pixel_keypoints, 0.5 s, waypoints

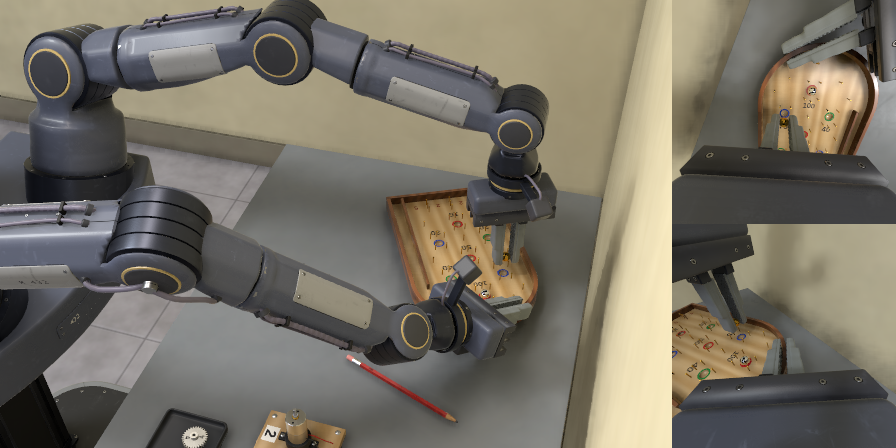R 246 114 1141, 79 -8 61, 57 49 -66, 7. L 241 42 1198, 5 78 62, -99 11 -6, 13. Camera 893, -4 -75 -66

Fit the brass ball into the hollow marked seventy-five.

R618644500674617498684630502 L672464514656564513676560512
